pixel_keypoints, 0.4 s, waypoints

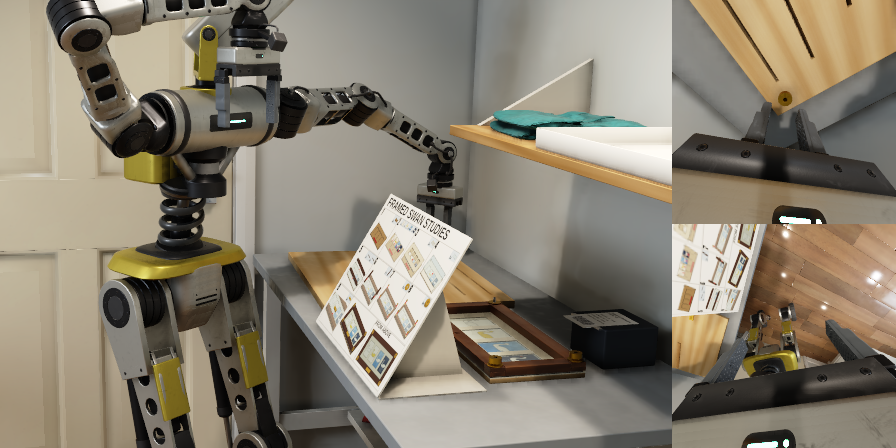R -151 -182 1696, -3 98 20, -62 14 -77, 110. L 268 18 2583, -2 98 20, -83 -13 54, 35. Base. Camera 600, 3 -98 -20

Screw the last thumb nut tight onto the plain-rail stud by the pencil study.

R413236500 L600461501590525503607531500 B500500500
